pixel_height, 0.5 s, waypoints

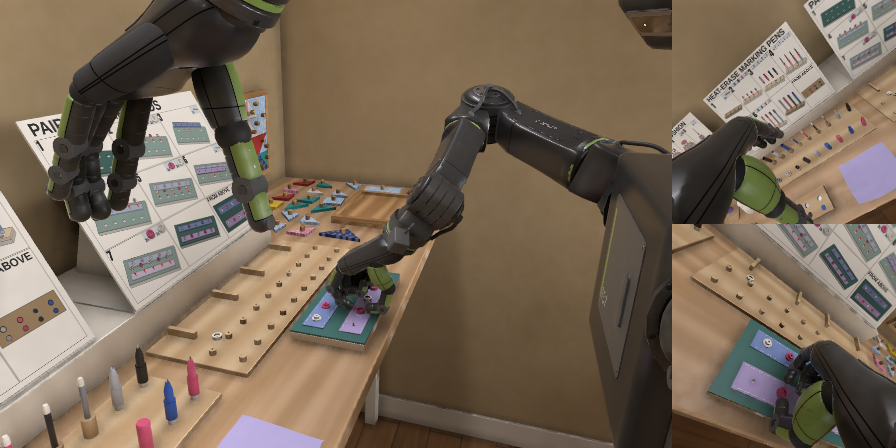R 37 417 733, 0 100 0, -91 0 42, 9, tips 17 30 106, 17 65 108, 7 44 70, -10 41 62, -22 40 55. L -104 108 335, 0 100 0, 94 0 -33, 96, tips 15 12 123, 21 -106 124, 4 -106 125, -13 -107 122, -28 -104 102. Base. Camera 435, 0 34 94, 100 0 0

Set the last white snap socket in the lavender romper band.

R359305029500500500499t500500500i500500500m500499504r500499503l500500505 L179204327500500500500 B500500500
